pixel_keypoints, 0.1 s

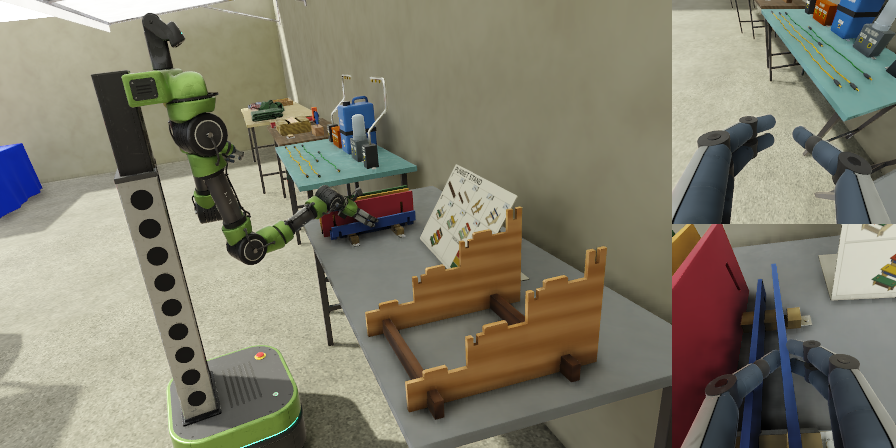R 139 -12 1782, 82 45 36, 23 32 -92, 2, tips 0 -9 144, 12 10 146, -12 10 146. L -477 -314 2222, 22 24 95, 97 -4 -22, 19, tips 0 18 146, 12 -18 146, -12 -17 147. Base. Camera 692, -12 -93 -35

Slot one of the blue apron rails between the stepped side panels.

R510470499534492496535493502t500527484i500476487m500477488 L389386500402400501397401499t500500500i500500500m500500500 B500500500
